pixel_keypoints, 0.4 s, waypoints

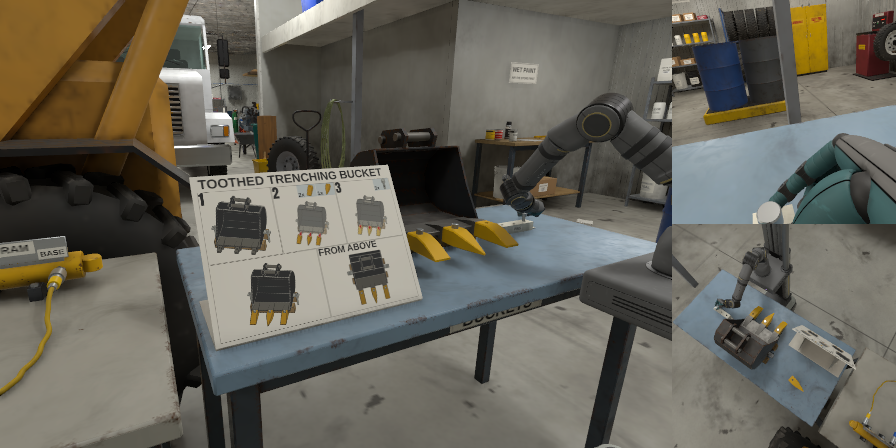R 631 -32 1305, 5 38 93, 100 2 -7, 7, tips 12 23 104, 13 49 105, 6 37 60. Base. Camera 378, 0 -96 -27

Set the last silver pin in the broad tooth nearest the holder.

R704440482685465483690465484t502518494i503485494m500500496 B500500500
